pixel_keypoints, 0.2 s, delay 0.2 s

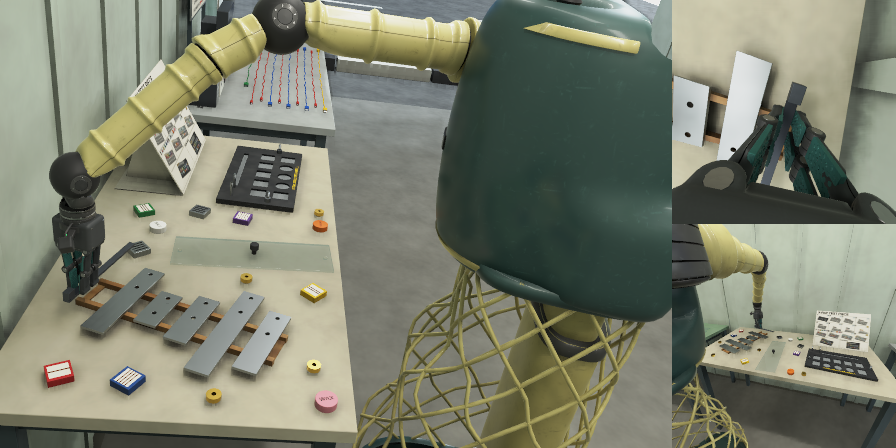R -509 111 1240, -14 87 48, -96 -24 16, 14. Base. Camera 835, 13 -87 -48

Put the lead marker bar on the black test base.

R267456543275532544266532538 B500500500
